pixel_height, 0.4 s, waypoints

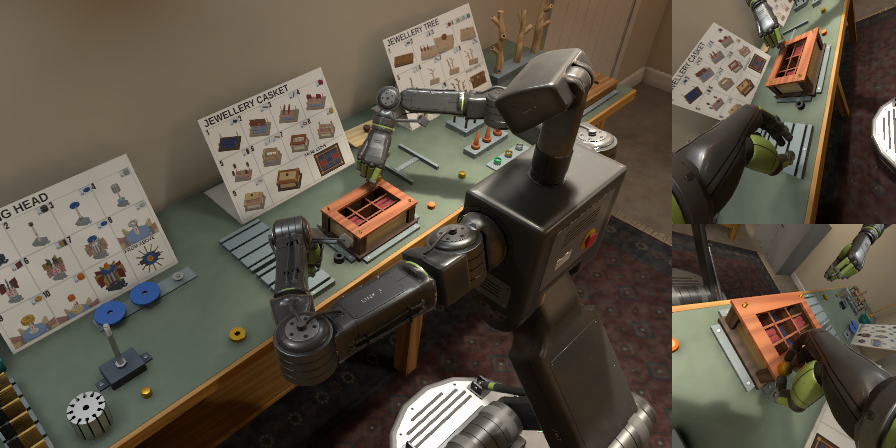R 99 1046 1344, -7 100 3, -34 1 -94, 13, tips 17 27 106, 17 67 108, 6 43 74, -10 41 66, -22 39 59. L -62 1000 972, 1 100 0, -13 0 -99, 13, tips 15 -33 124, 23 -61 125, 6 -61 126, -9 -40 66, -21 -39 59. Base. Camera 1125, -1 67 75, 100 1 0

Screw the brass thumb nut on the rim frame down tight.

R375181078502458498501t500500500i500501500m500500500r500500500l500500500 L312266125t500501500i501499501m500500500r500500500l500500500 B500500500
